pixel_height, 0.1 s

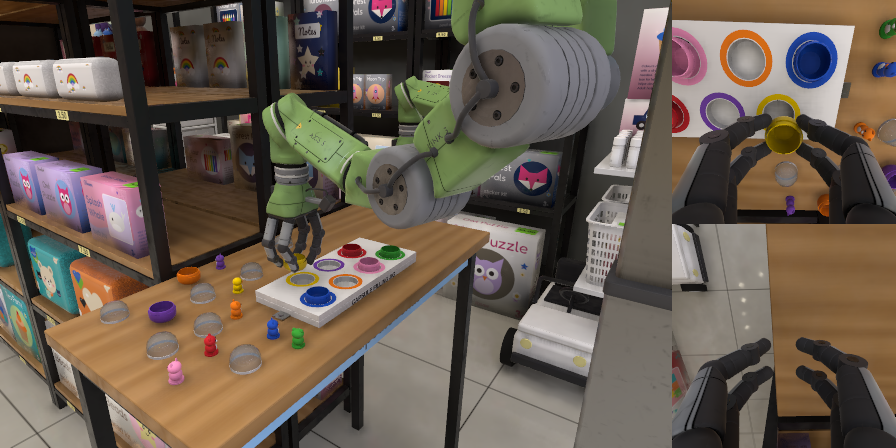R 194 323 1200, 0 100 0, -61 0 -79, 27, tips 18 -22 147, 18 21 147, -18 22 147, -18 -22 147. L -82 337 772, -1 100 0, -61 0 -79, 26, tips 18 21 146, 18 -21 146, -18 -22 146, -18 22 146. Base. Camera 403, -1 33 94, 100 2 0

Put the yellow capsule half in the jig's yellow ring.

R407189080500500500501t500500500i500500500m500499500r500500500 L300262056500500499485t500496499i500506499m500507499r500494499 B500500500
